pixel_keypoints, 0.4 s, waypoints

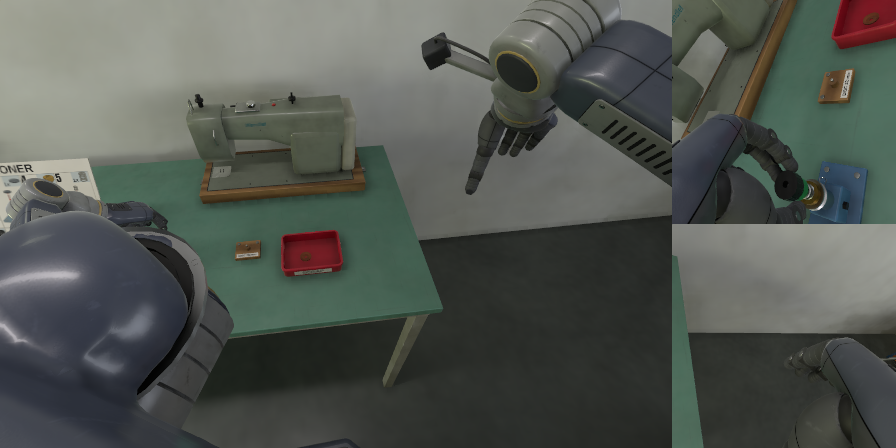R 226 -90 481, 0 65 76, 58 -62 53, 96, tips 15 -12 123, 21 106 124, 4 106 125, -13 107 122, -28 104 102. L -448 42 774, -1 66 75, -66 56 -50, 25, tips 15 -27 124, 25 -67 125, 6 -67 125, -10 -43 56, -22 -41 51. Camera 750, 0 -65 -76

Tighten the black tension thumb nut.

R683294499635441499660382499 L293472498315536491320511506t500502500i500498500m500499500r500500501l500500500
